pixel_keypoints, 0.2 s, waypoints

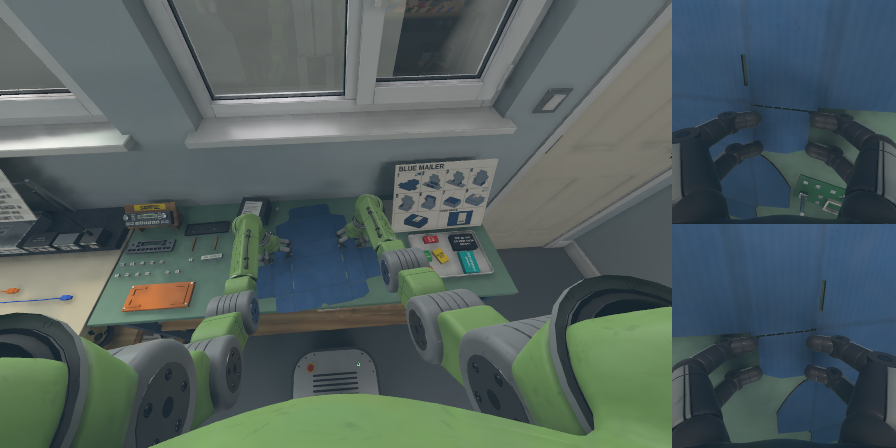R 58 85 977, -23 58 78, -95 3 -30, 47, tips 18 -33 131, 18 30 130, -18 30 131, -18 -32 131. L -235 133 945, 22 50 84, -95 29 8, 47, tips 18 33 130, 18 -30 131, -18 -30 131, -18 32 130. Base. Camera 863, 0 -56 -83

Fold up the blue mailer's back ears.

R520504498517527496505528500t500502500i500501500m500501500r500501500 L431527499438548499451542499t500498501i500503499m500503499r500497500 B501500499
